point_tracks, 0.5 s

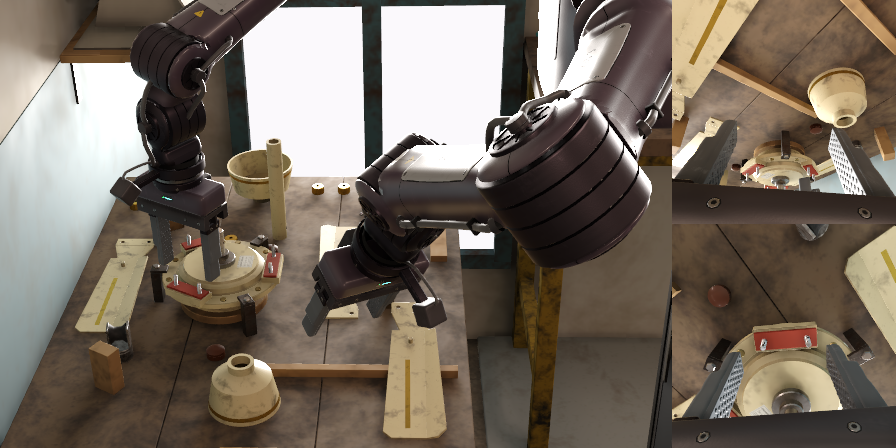R -191 50 1441, 3 86 50, -84 -25 48, 67. L 9 102 1248, -29 56 78, -86 20 -47, 74. Base. Camera 861, -3 -86 -50
0: (177.8, 179.6, 1.380)
1: (214.0, 270.2, 1.420)
2: (162.0, 252.3, 1.462)
10: (377.8, 256.3, 1.155)
11: (306.8, 323.7, 1.226)
12: (378.6, 303.5, 1.270)
base: (0.000, 0.000, 0.000)

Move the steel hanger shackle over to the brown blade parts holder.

0: (233.4, 121.1, 1.417)
1: (267.0, 211.1, 1.457)
2: (214.8, 195.2, 1.499)
10: (312.1, 259.2, 1.177)
11: (259.3, 300.5, 1.273)
12: (313.7, 323.9, 1.275)
